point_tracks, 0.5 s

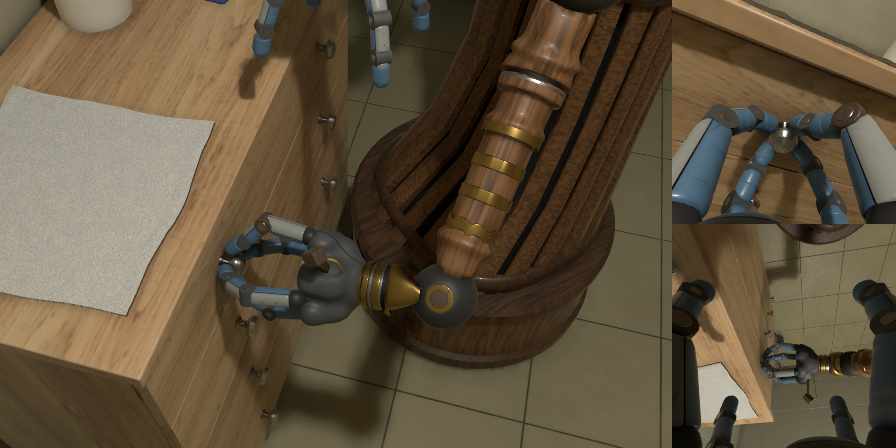R 11 -245 880, -4 74 67, 38 63 -67, 195, tips 0 -110 179, 109 0 179, 0 109 179, -109 0 179. L -135 53 934, -95 -13 28, -2 -88 -47, 27, tips 0 22 174, 24 1 175, 0 -24 175, -24 1 174. Camera 837, -1 -59 -81
0: (348.9, -66.3, 0.800)
1: (313.1, -4.7, 0.953)
2: (379.2, 71.4, 0.808)
3: (0.000, -0.110, 0.179)
4: (0.109, 0.000, 0.179)
5: (0.000, 0.109, 0.179)
6: (-0.109, 0.000, 0.179)
10: (318.6, 275.7, 0.900)
11: (232.9, 247.3, 0.923)
12: (236.1, 277.4, 0.945)
13: (0.000, 0.022, 0.174)
14: (0.024, 0.001, 0.175)
15: (0.000, -0.024, 0.175)
16: (-0.024, 0.001, 0.174)

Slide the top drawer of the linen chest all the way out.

0: (350.4, -66.8, 0.800)
1: (314.3, -5.1, 0.953)
2: (380.8, 70.9, 0.807)
10: (380.6, 290.2, 0.886)
11: (292.2, 266.1, 0.912)
12: (293.4, 286.6, 0.927)
13: (0.000, 0.009, 0.166)
14: (-0.001, 0.000, 0.159)
15: (0.000, 0.001, 0.159)
16: (0.001, 0.000, 0.159)
